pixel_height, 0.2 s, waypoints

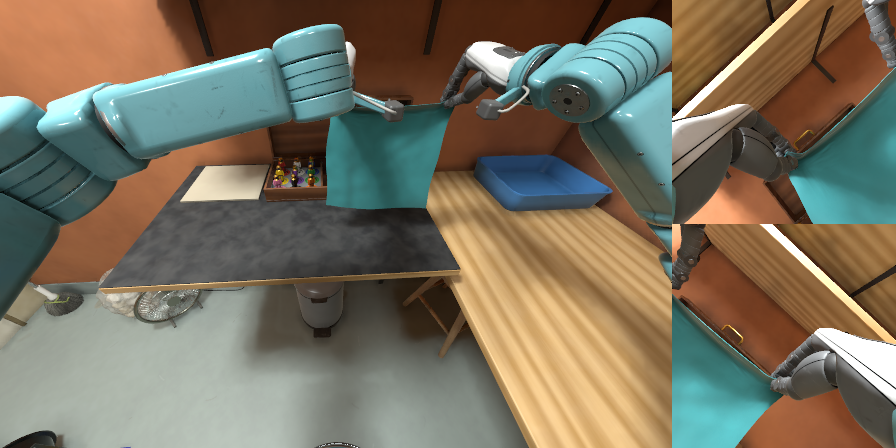R 217 117 476, -14 73 67, -15 -68 72, 0, tips 15 42 124, 21 50 125, 4 51 126. L 12 116 462, 5 73 68, -6 68 -73, 0, tips 15 -39 124, 20 -51 125, 5 -50 123. Base. Head -3 43. Camera 427, 0 68 73, 100 0 0

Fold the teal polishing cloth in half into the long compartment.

R448098309500500500500t502517493i498488495m500494497 L341100310500500500500t502486495i500511495m500501500 B556500500 E500499
